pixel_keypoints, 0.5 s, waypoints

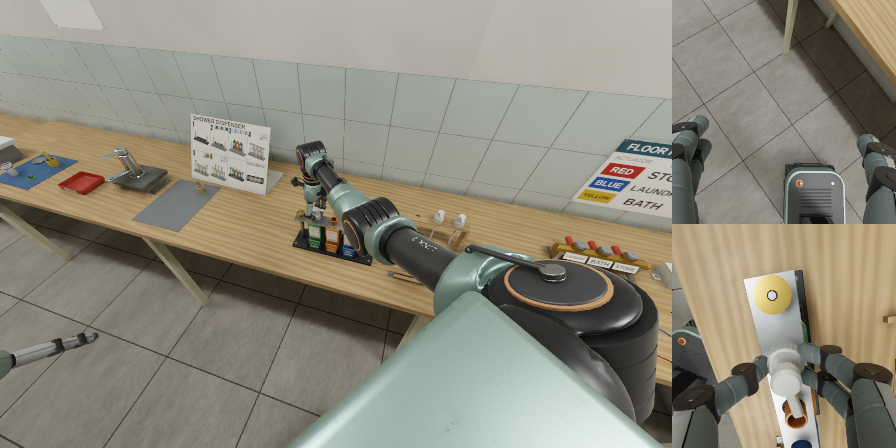R -70 -33 872, 0 68 73, 41 -67 62, 21, tips 0 -20 145, 12 20 146, -12 18 146. L -505 238 420, -20 34 92, 82 -45 34, 126, tips 0 75 145, 12 -74 147, -12 -74 147. Base. Head -35 47. Camera 1594, 0 -68 -73

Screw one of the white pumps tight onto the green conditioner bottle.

R476444501474484516482485486t500526488i500480493m500483493 L126735500251670500147754500
